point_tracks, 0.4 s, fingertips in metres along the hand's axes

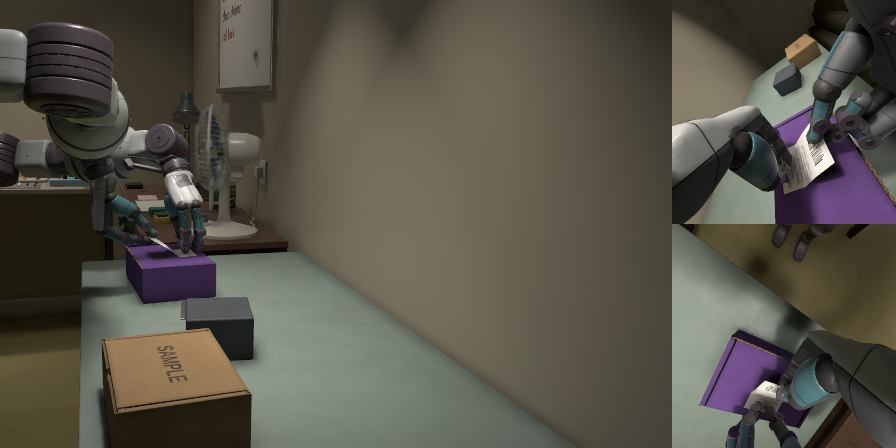R -424 25 1405, 74 48 48, -59 80 11, 0, tips 21 51 153, 25 68 155, 9 55 82. L -348 46 1449, 4 98 20, -59 -14 79, 6, tips 22 -45 153, 30 -71 155, 6 -72 155. Base. Camera 416, 4 -98 -18
0: (97.9, 207.8, 1.347)
1: (149.3, 230.4, 1.404)
2: (144.3, 237.5, 1.406)
3 thumb: (0.021, 0.051, 0.153)
4 index: (0.025, 0.068, 0.155)
5 middle: (0.009, 0.055, 0.082)
10: (180.5, 191.6, 1.424)
11: (182.7, 241.7, 1.459)
12: (187.2, 243.6, 1.438)
13 thumb: (0.022, -0.045, 0.153)
14 index: (0.030, -0.071, 0.155)
15 middle: (0.006, -0.072, 0.155)
base: (0.000, 0.000, 0.000)

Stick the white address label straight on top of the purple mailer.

0: (98.0, 207.7, 1.347)
1: (149.4, 230.2, 1.404)
2: (144.3, 237.4, 1.406)
3 thumb: (0.021, 0.052, 0.153)
4 index: (0.025, 0.066, 0.155)
5 middle: (0.009, 0.056, 0.081)
10: (180.5, 193.9, 1.425)
11: (182.8, 244.0, 1.460)
12: (187.3, 245.9, 1.439)
13 thumb: (0.021, -0.045, 0.153)
14 index: (0.030, -0.070, 0.155)
